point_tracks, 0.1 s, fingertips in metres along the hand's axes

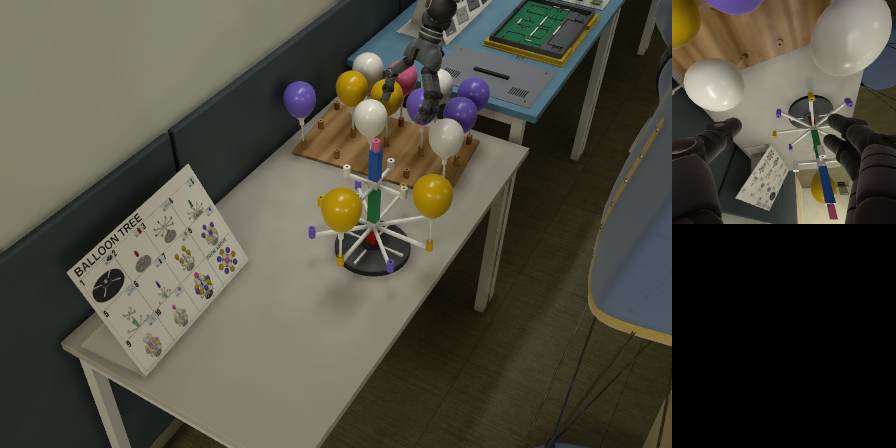R 181 -314 2009, -31 87 39, 67 49 -56, 112, tips 0 -68 176, 15 67 178, -15 66 178. Base. Camera 2138, -1 -74 -67
0: (420.0, 60.1, 1.963)
1: (386.2, 93.7, 2.047)
2: (422.2, 113.8, 1.972)
3 thumb: (0.000, -0.068, 0.176)
4 index: (0.015, 0.067, 0.178)
5 middle: (-0.015, 0.066, 0.178)
base: (0.000, 0.000, 0.000)

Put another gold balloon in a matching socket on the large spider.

0: (416.9, 54.2, 2.004)
1: (384.4, 84.5, 2.096)
2: (414.1, 106.9, 2.014)
5 middle: (-0.015, 0.067, 0.178)
